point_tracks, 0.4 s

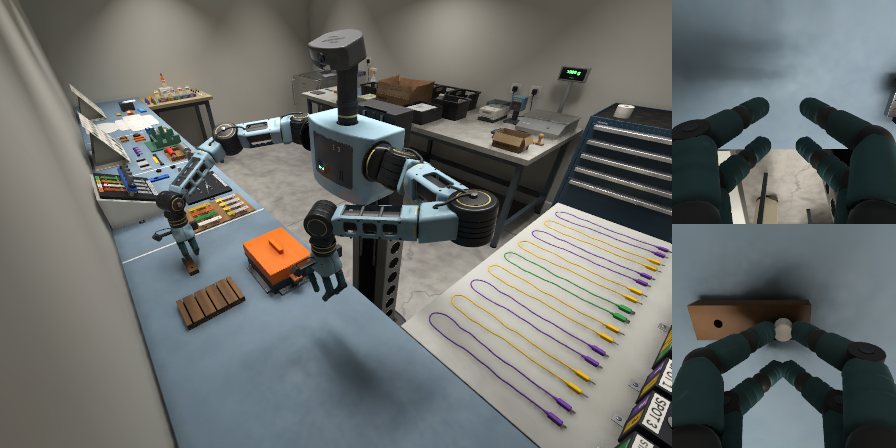R -539 109 1142, 3 82 57, -62 -43 65, 9, tips 18 -13 130, 19 12 130, -19 4 131, -19 -7 131. L -24 170 804, 3 82 58, -61 -44 66, 22, tips 19 19 130, 19 -19 130, -19 -19 130, -19 18 130. Base. Camera 768, -3 -82 -57
0: (179.6, 225.9, 1.073)
1: (191.0, 254.3, 1.132)
2: (188.5, 250.4, 1.151)
3: (0.018, -0.013, 0.130)
4: (0.019, 0.012, 0.130)
5: (-0.019, 0.004, 0.131)
6: (-0.019, -0.007, 0.131)
10: (323.3, 253.0, 0.735)
11: (321.0, 283.4, 0.818)
12: (330.5, 292.8, 0.790)
13: (0.019, 0.019, 0.130)
14: (0.019, -0.019, 0.130)
15: (-0.019, -0.019, 0.130)
16: (-0.019, 0.018, 0.130)
base: (0.000, 0.000, 0.000)

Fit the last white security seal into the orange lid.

0: (180.6, 205.4, 1.033)
1: (192.6, 235.0, 1.096)
2: (189.4, 233.1, 1.106)
3: (0.018, -0.004, 0.127)
4: (0.019, -0.003, 0.124)
5: (-0.019, -0.010, 0.123)
6: (-0.019, 0.008, 0.123)
10: (310.8, 237.8, 0.797)
11: (313.3, 266.4, 0.883)
12: (314.8, 276.5, 0.850)
13: (0.019, 0.019, 0.132)
14: (0.019, -0.019, 0.131)
15: (-0.019, -0.019, 0.131)
16: (-0.019, 0.019, 0.131)
